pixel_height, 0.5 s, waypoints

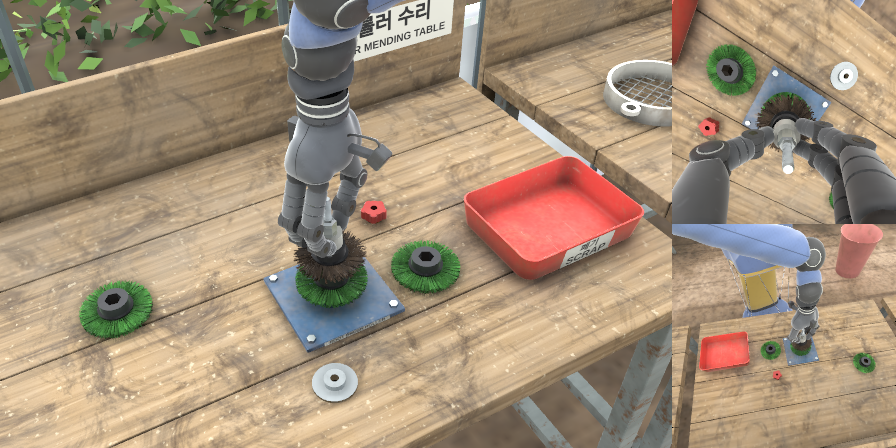R -32 619 682, -1 100 0, -58 0 -82, 23, tips 0 -23 176, 15 23 178, -15 22 178. Base. Camera 746, -3 67 74, 100 4 0

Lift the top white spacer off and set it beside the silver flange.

R320173222500500500485t500512496i500490497m500491497 B500500500
